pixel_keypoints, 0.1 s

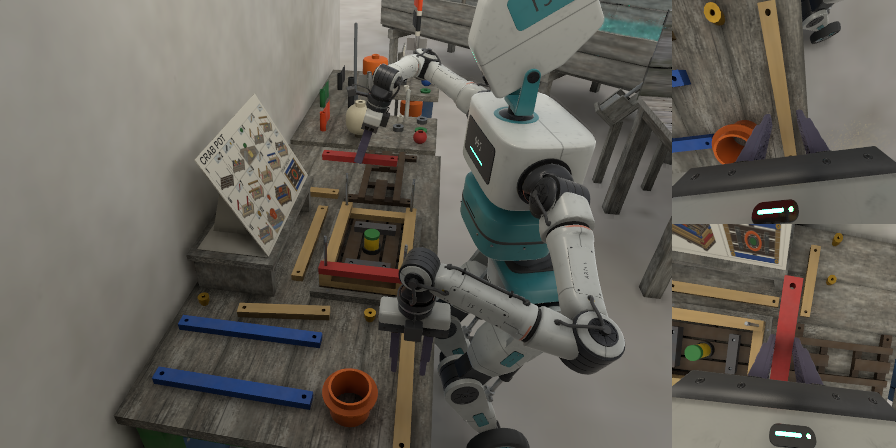R 74 -210 1503, -26 76 60, 18 -57 80, 31. L 148 290 996, 1 82 58, 99 9 -14, 46. Base. Camera 900, -1 -81 -58

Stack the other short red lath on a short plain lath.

R546350467534407472535399465 L576649500 B500500500
